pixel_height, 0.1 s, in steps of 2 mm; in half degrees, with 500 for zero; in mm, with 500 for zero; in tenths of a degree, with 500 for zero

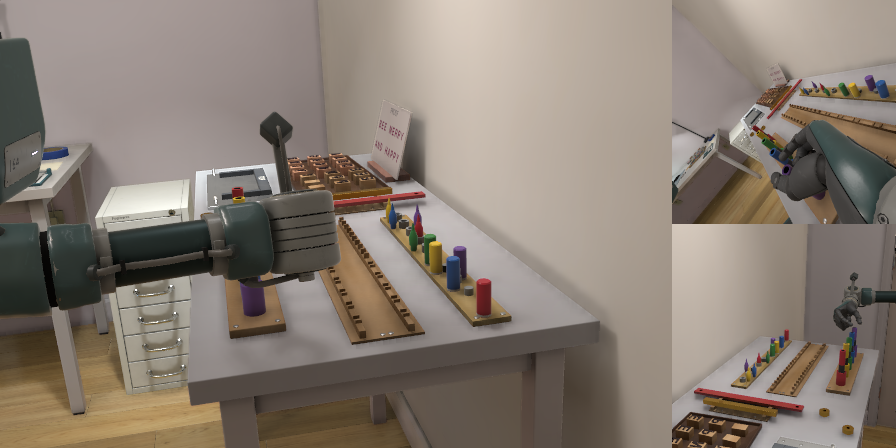R -125 243 807, -75 26 61, 65 12 75, 8, tips 15 30 125, 15 64 126, 6 43 74, -10 40 66, -21 39 59. Base. Camera 1177, -2 30 95, 100 7 0

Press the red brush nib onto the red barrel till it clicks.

R253209475496501495501t500500500i500500500m500500500r500500500l500500500 B500500500
